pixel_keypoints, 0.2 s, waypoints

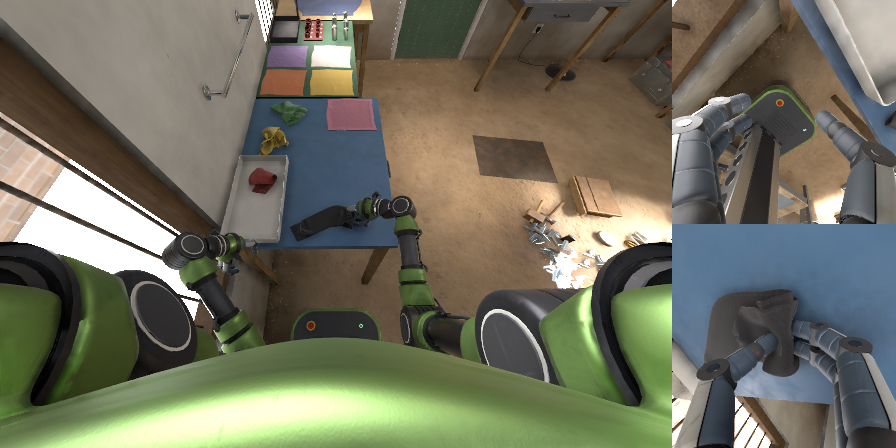R 71 -22 902, -39 26 88, 84 50 22, 12, tips 0 -14 144, 12 14 146, -12 15 145. L -312 122 760, 0 45 89, 71 -63 32, 65, tips 0 42 146, 12 -41 147, -12 -41 147. Base. Head 0 63. Camera 1575, 0 -45 -89

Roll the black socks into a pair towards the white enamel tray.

R530472490514487495518490491t500502499i500499500m500498500 L393533500419538502396567498t500500500i500500500m500500500 B500500500 E501500
